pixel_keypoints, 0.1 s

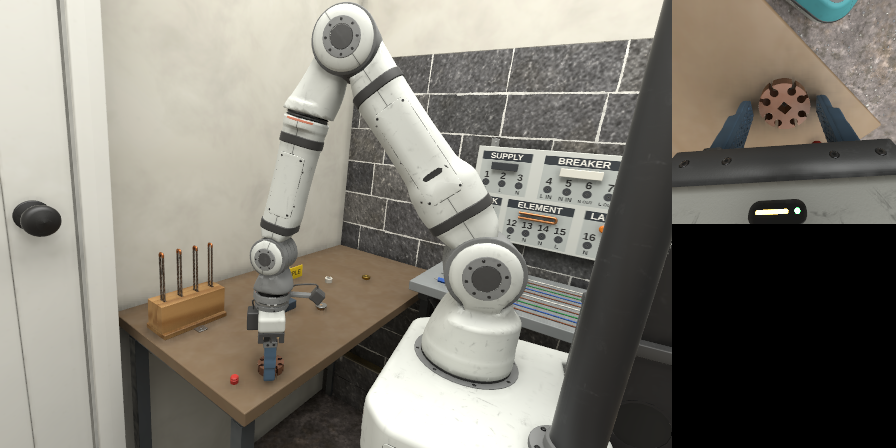R -132 272 702, -8 97 22, 18 23 -96, 68. Base. Camera 450, 9 -97 -23

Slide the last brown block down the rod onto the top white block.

R435620500433689484433718518 B500500500
